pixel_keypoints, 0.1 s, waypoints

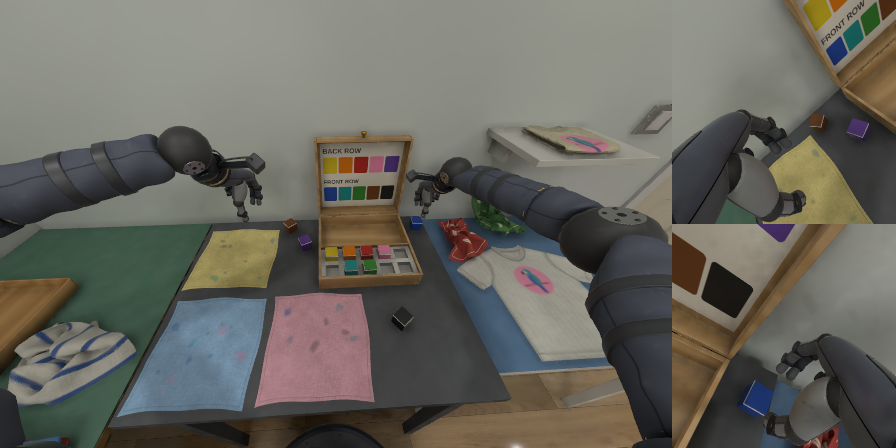R 293 -55 777, 0 75 66, 6 -66 75, 47, tips 14 16 124, 24 78 125, 6 78 126, -10 40 66, -21 39 59. L -213 -39 564, 0 74 67, -9 67 -74, 51, tips 15 -14 124, 24 -80 126, 7 -81 125, -10 -40 65, -21 -39 59. Base. Head 5 42. Camera 1370, 0 -74 -67

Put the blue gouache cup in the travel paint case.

R593431502585484507582469497t500500500i500499500m500499500r500500500l500500500 L400409500410487504418464495t500500500i500500500m500501501r500500500l500500500 B500500500 E505500
